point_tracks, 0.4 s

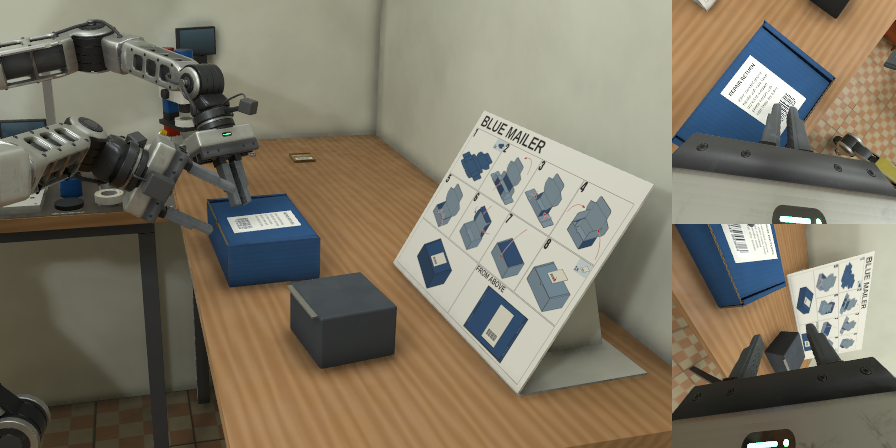R -178 -25 1122, 82 40 41, 50 -85 -16, 60. L -163 -44 1287, 32 95 -4, -75 22 -63, 10. Base. Camera 527, 2 -94 -35
0: (139.1, 171.0, 1.073)
1: (201.7, 228.7, 1.129)
2: (227.2, 182.5, 1.116)
10: (216.7, 130.3, 1.292)
11: (231.4, 199.0, 1.278)
12: (246.0, 195.4, 1.296)
base: (0.000, 0.000, 0.000)

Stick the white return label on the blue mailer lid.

0: (138.7, 160.2, 1.047)
1: (202.8, 219.8, 1.103)
2: (228.9, 172.3, 1.090)
10: (211.1, 83.7, 1.317)
11: (215.2, 152.5, 1.290)
12: (249.0, 146.1, 1.334)
